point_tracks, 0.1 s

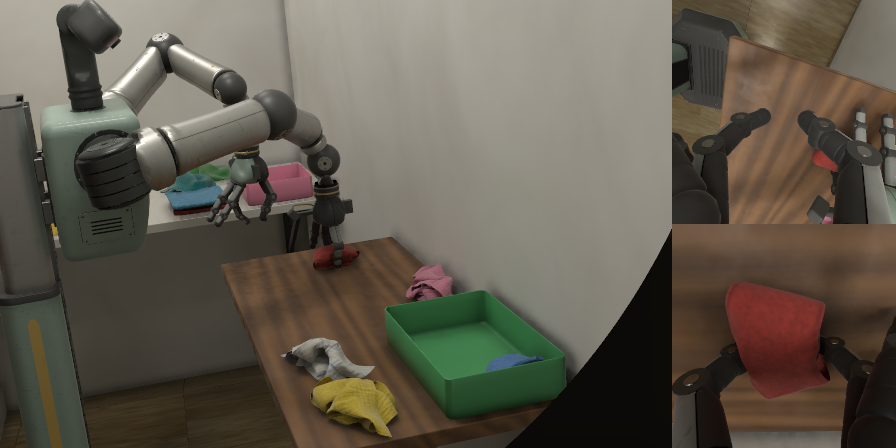R -7 78 2166, 9 96 28, -29 -24 93, 41, tips 0 -33 145, 23 98 133, 0 26 145, -23 100 131. L -195 -19 2202, 9 96 27, 88 -20 42, 25, tips 0 22 145, 23 -102 129, 0 -20 146, -23 -100 131. Base. Camera 686, -9 -96 -27
0: (327.3, 206.9, 2.132)
1: (336.0, 259.5, 2.137)
2: (328.5, 252.5, 2.194)
3: (0.000, -0.033, 0.145)
4: (0.023, 0.098, 0.133)
5: (0.000, 0.026, 0.145)
6: (-0.023, 0.100, 0.131)
10: (247.7, 166.3, 2.169)
11: (262.0, 213.4, 2.211)
12: (244.8, 217.1, 2.192)
13: (0.000, 0.022, 0.145)
14: (0.023, -0.102, 0.129)
15: (0.000, -0.020, 0.146)
16: (-0.023, -0.100, 0.131)
base: (0.000, 0.000, 0.000)

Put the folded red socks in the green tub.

0: (327.2, 207.8, 2.133)
1: (333.9, 258.7, 2.151)
2: (330.0, 254.9, 2.181)
3: (0.000, -0.018, 0.142)
4: (0.023, 0.092, 0.137)
5: (0.000, 0.010, 0.141)
6: (-0.023, 0.094, 0.136)
10: (247.8, 166.4, 2.169)
11: (262.0, 213.5, 2.211)
12: (244.9, 217.1, 2.193)
15: (0.000, -0.021, 0.146)
16: (-0.023, -0.104, 0.128)
